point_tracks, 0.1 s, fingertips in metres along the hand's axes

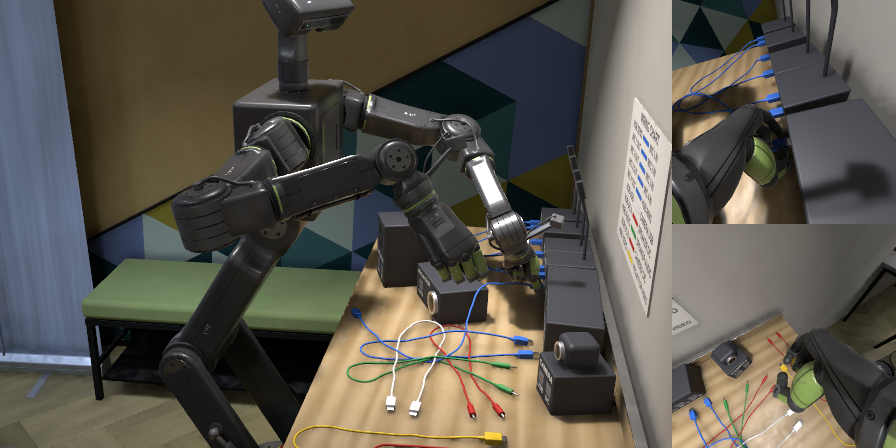R 218 76 1247, 39 64 66, 42 52 -75, 5, tips 18 32 106, 18 62 107, 7 43 74, -10 41 66, -21 39 59. L 467 151 1776, 41 89 22, -10 28 -95, 2, tips 13 -37 106, 18 -63 110, 6 -45 63, -11 -44 56, -23 -42 51. Base. Camera 794, 0 -94 -35
0: (449.2, 222.0, 1.168)
1: (466.7, 265.8, 1.256)
2: (475.3, 274.7, 1.237)
3 thumb: (0.018, 0.032, 0.106)
4 index: (0.018, 0.062, 0.107)
5 middle: (0.007, 0.043, 0.074)
6 ring: (-0.010, 0.041, 0.066)
7 little: (-0.021, 0.039, 0.059)
10: (520.7, 242.7, 1.750)
11: (540.2, 290.7, 1.766)
12: (538.7, 287.2, 1.787)
13 thumb: (0.013, -0.037, 0.106)
14 index: (0.018, -0.063, 0.110)
15 middle: (0.006, -0.045, 0.063)
16 ring: (-0.011, -0.044, 0.056)
17 little: (-0.023, -0.042, 0.051)
base: (0.000, 0.000, 0.000)

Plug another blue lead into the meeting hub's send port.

0: (449.0, 222.3, 1.167)
1: (466.6, 266.2, 1.255)
2: (475.1, 274.9, 1.237)
10: (522.0, 243.0, 1.743)
11: (541.2, 290.1, 1.765)
12: (540.0, 286.5, 1.784)
13 thumb: (0.023, -0.065, 0.082)
14 index: (0.027, -0.027, 0.080)
16 ring: (-0.011, -0.044, 0.055)
17 little: (-0.022, -0.042, 0.051)
